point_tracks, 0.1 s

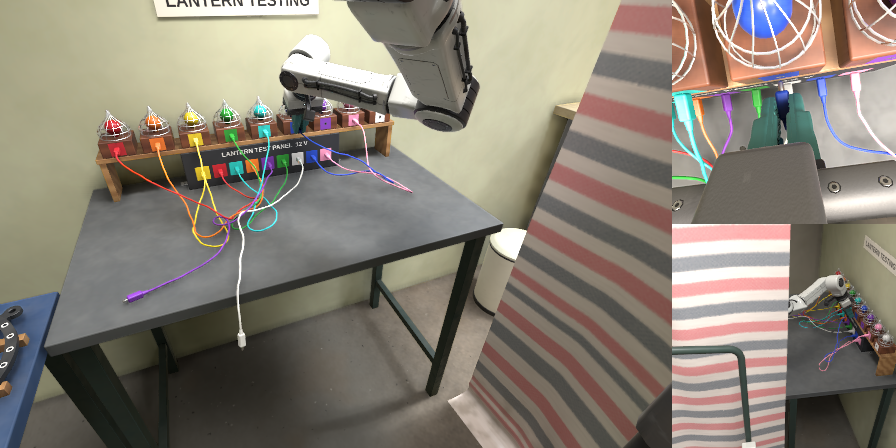R -104 -274 993, -20 47 86, 92 -21 33, 11. Base. Camera 1309, 1 -83 -56
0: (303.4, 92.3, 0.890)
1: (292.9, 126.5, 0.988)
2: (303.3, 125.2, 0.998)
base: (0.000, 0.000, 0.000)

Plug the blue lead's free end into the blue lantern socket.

0: (302.9, 91.8, 0.894)
1: (294.3, 125.6, 0.994)
2: (301.0, 124.7, 1.001)
